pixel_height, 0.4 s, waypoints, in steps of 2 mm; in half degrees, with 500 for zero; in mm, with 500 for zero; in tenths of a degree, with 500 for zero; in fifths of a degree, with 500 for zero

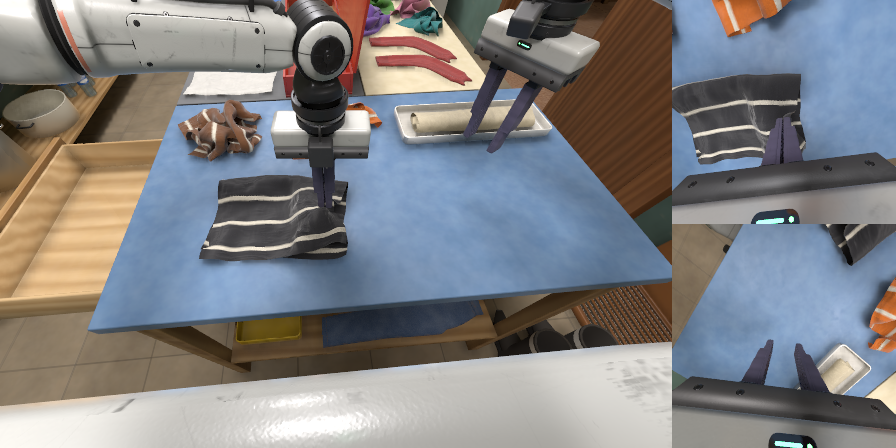R 258 315 397, 0 100 0, -58 0 82, 40. L -20 389 316, 0 100 0, 100 0 0, 2. Base. Head -5 56. Camera 1252, 0 83 56, 100 0 0

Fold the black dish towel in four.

R483135468 L326207418500500500498 B500500500
